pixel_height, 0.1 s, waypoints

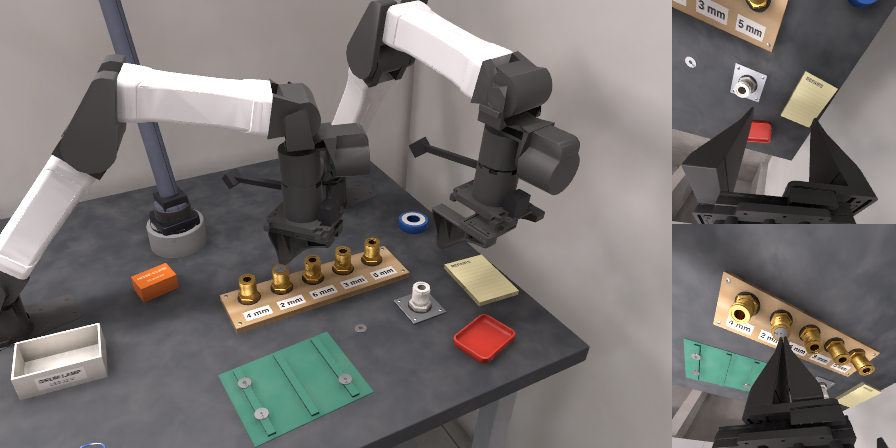R -85 536 718, 4 100 -2, 41 0 91, 2. L 185 495 723, -3 100 4, 80 0 60, 75. Camera 607, 0 55 83, 100 1 0

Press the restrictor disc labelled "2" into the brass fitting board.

R281261063500500500500 L458232113
